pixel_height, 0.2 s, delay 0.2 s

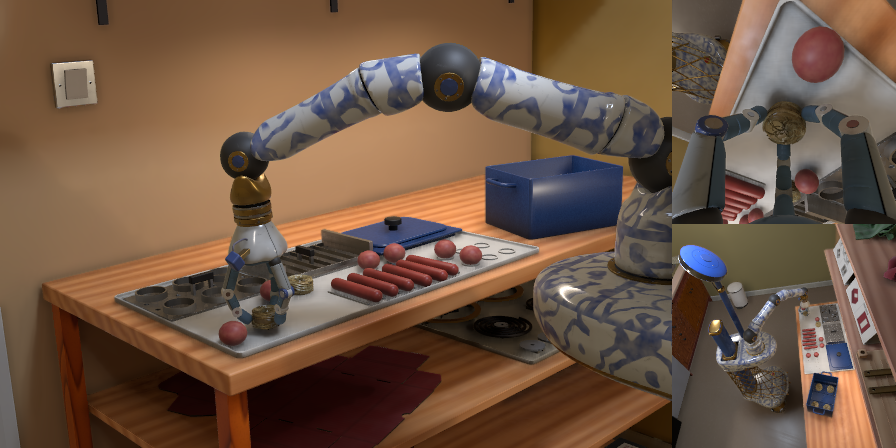R -130 471 1319, 7 100 3, -69 3 73, 47, tips 0 -30 147, 27 16 147, -28 16 147. Base. Camera 505, -1 25 97, 100 4 0

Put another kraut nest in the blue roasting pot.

R293278072499514500485t500502500i497498499m503498499 B500500500
